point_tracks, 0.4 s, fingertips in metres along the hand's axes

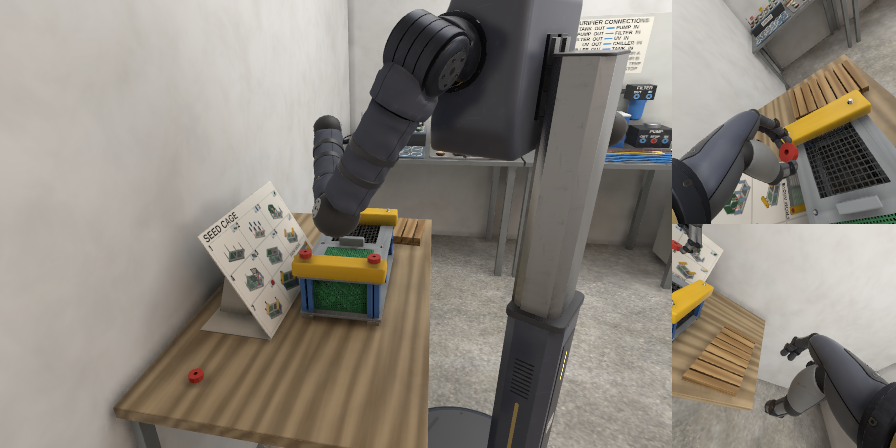R 401 -257 1414, -23 84 50, -88 -40 26, 75, tips 14 2 125, 24 91 126, 7 92 125, -9 40 66, -21 39 59. L 9 -99 1208, 4 92 39, -7 39 -92, 24, tips 16 -25 124, 23 -65 125, 7 -64 125, -10 -43 56, -22 -42 51. Base. Camera 647, -3 -92 -40
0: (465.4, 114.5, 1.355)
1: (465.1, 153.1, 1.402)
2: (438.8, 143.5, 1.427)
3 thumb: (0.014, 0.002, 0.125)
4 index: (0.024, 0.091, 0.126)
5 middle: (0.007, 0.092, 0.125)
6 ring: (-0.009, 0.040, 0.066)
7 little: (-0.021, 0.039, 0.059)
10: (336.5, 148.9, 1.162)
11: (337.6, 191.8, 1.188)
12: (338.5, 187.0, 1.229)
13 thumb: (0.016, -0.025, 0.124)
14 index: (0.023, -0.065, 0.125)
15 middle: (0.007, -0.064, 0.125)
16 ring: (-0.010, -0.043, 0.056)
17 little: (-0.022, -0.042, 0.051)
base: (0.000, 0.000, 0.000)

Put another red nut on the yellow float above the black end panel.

0: (465.3, 114.4, 1.354)
1: (465.0, 153.1, 1.401)
2: (438.6, 143.4, 1.426)
3 thumb: (0.015, 0.002, 0.125)
4 index: (0.024, 0.092, 0.126)
6 ring: (-0.009, 0.041, 0.066)
10: (332.8, 155.5, 1.250)
11: (334.5, 194.5, 1.283)
12: (334.1, 191.5, 1.310)
13 thumb: (0.016, -0.036, 0.122)
14 index: (0.023, -0.061, 0.124)
15 middle: (0.006, -0.058, 0.123)
